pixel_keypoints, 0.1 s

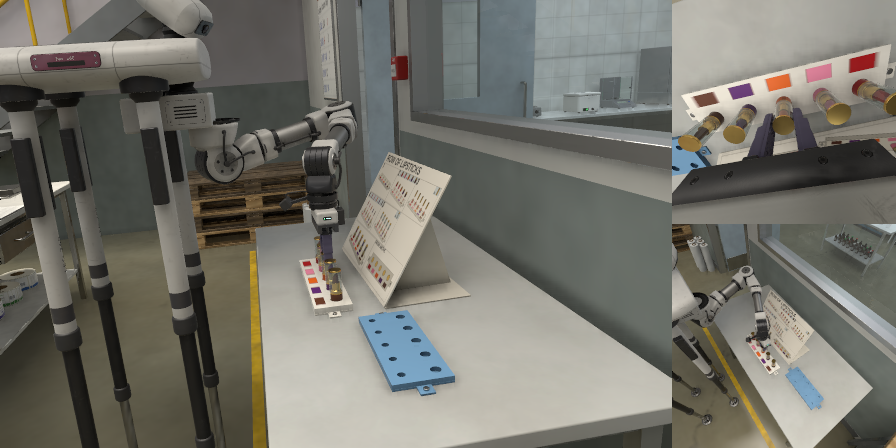R -20 77 1218, 7 96 26, -16 -25 96, 26. Base. Camera 459, -7 -96 -26

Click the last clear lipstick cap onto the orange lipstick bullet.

R486475500491551511490547491 B500500500
